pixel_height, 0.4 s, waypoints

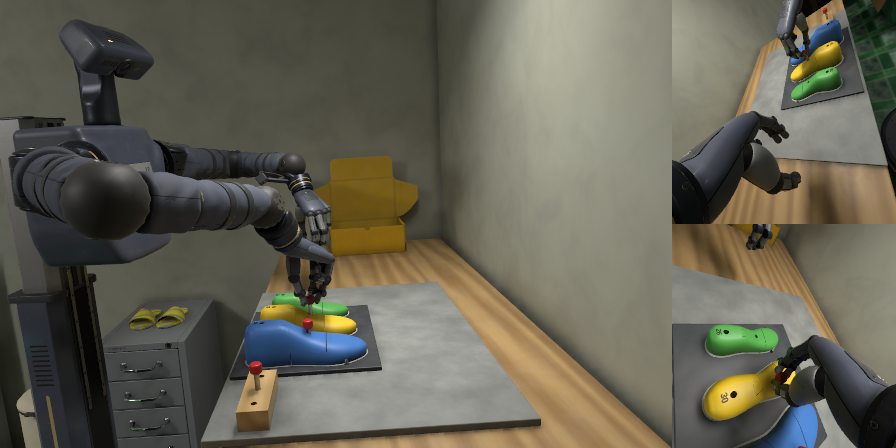R -73 305 924, -1 100 1, 69 0 72, 9, tips 15 35 124, 24 59 125, 6 59 125, -10 43 56, -22 42 51. L -82 264 1250, 0 100 0, -52 0 86, 55, tips 15 -12 124, 23 -82 125, 6 -82 126, -10 -40 66, -21 -39 60. Camera 402, -1 17 98, 100 6 0

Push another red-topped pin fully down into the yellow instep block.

R308301087500500500491t501510497i499494498m500493497r500499500l501499501 L310241138t500500500i501500500m500500500r500500499l500500500
